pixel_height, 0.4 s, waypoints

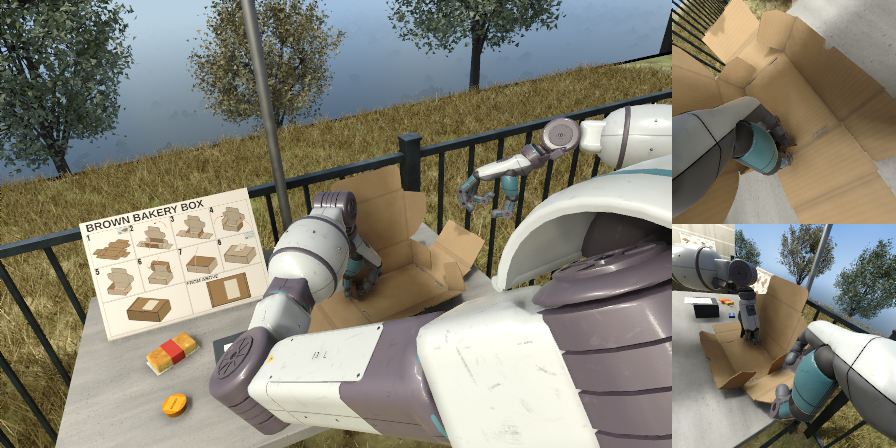R 315 544 943, -29 93 -23, -88 -17 44, 23, tips 24 28 134, 25 89 135, 9 54 93. L -29 693 870, -39 92 -6, -81 -37 -45, 15, tips 23 -50 153, 32 -68 148, 4 -102 148. Base. Camera 722, -5 49 87, 99 10 0

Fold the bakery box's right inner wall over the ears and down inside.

R497221151479527496499t500500500i500500500m499500500 L351291024498500503485t503483494i498516492m499491502 B500500500
